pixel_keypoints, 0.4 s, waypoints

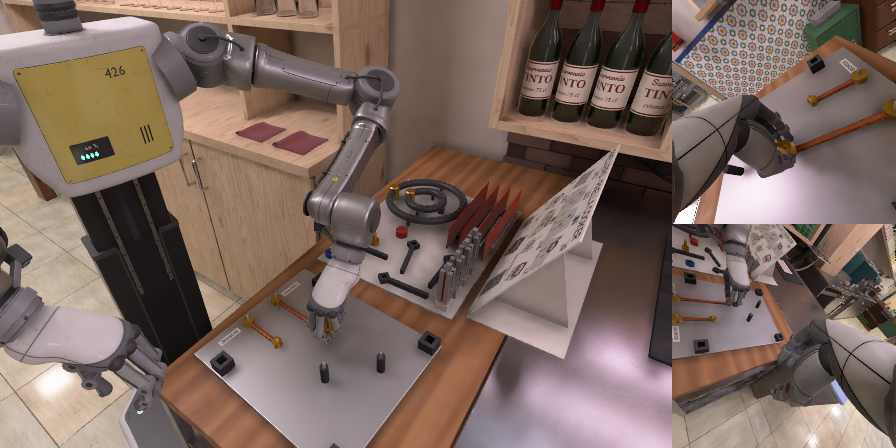R -268 204 525, 4 82 57, 100 -5 0, 38, tips 14 24 134, 25 78 135, 6 78 135, -11 78 131. L -14 204 818, 6 81 58, 49 -53 69, 16, tips 16 -34 133, 26 -67 135, 7 -66 135, -11 -44 62. Base. Camera 676, -5 -82 -58

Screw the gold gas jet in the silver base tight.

R254640500266739500314734500t500500500i500500500m500500500r500500500 L488586499497650486487654511t500493499i498505498m500503499r499498498 B500501500
